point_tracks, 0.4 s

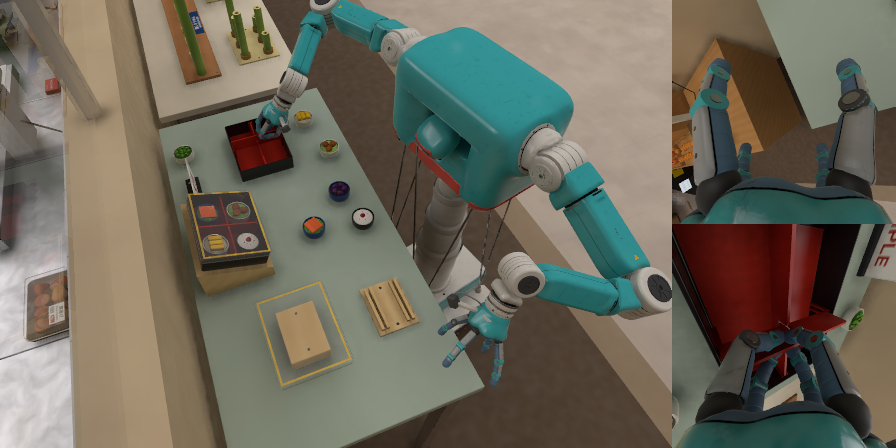R -238 -290 1500, -52 62 59, -80 -59 -8, 2, tips 0 -8 122, 8 0 122, 0 8 122, -8 0 122. L 276 276 966, -37 84 41, -57 -55 61, 126, tips 0 73 123, 73 0 123, 0 -73 123, -73 0 123. Base. Camera 1107, -3 -58 -81
0: (278.6, 106.1, 1.429)
1: (265.1, 136.4, 1.501)
2: (259.5, 132.3, 1.499)
3: (0.000, -0.008, 0.122)
4: (0.008, 0.000, 0.122)
5: (0.000, 0.008, 0.122)
6: (-0.008, 0.000, 0.122)
10: (495.1, 310.7, 0.917)
11: (441.4, 329.9, 1.010)
12: (493.3, 380.1, 0.921)
13: (0.000, 0.073, 0.123)
14: (0.073, 0.000, 0.123)
15: (0.000, -0.073, 0.123)
16: (-0.073, 0.000, 0.123)
base: (0.000, 0.000, 0.000)

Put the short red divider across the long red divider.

0: (280.0, 114.2, 1.455)
1: (266.4, 143.4, 1.527)
2: (261.5, 139.7, 1.525)
3: (0.000, 0.015, 0.105)
4: (-0.027, 0.000, 0.088)
5: (0.001, -0.026, 0.091)
6: (0.026, 0.000, 0.090)
